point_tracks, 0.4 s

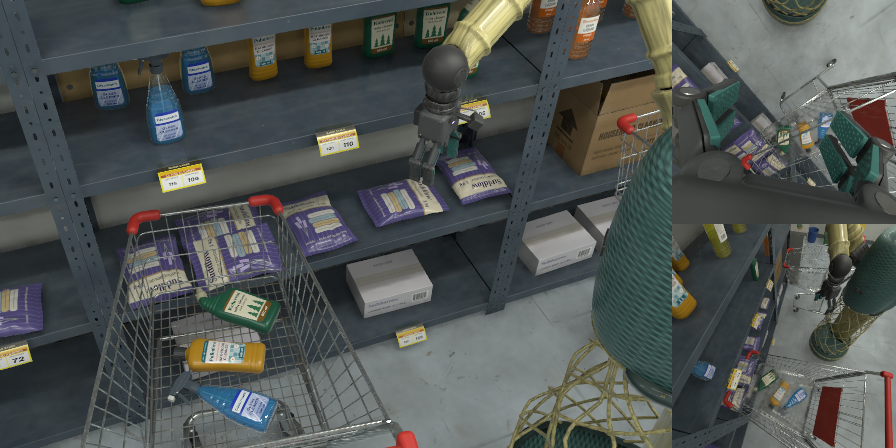R 202 -122 1542, 0 72 69, -53 58 -61, 98. Camera 1677, 1 -72 -69
0: (438.5, 116.5, 1.459)
1: (445.5, 149.2, 1.579)
2: (419.5, 179.8, 1.506)

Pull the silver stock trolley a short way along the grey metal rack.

0: (406.6, 158.4, 1.485)
1: (418.5, 190.5, 1.597)
2: (385.0, 215.7, 1.539)
